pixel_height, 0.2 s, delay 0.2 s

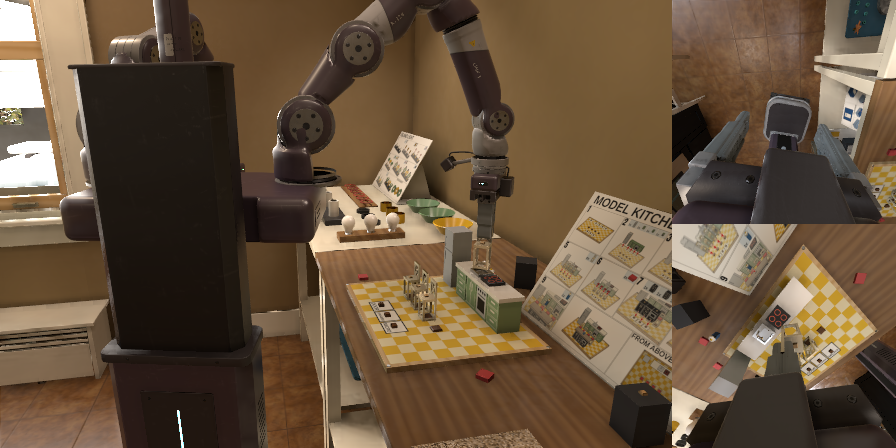R 298 293 931, 1 100 0, -48 0 -88, 3. L -311 330 1330, 0 100 0, 100 0 -8, 94. Base. Camera 493, -1 28 96, 100 2 0

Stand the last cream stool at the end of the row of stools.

R461258155500560501497 L228206163500500500500 B500500500
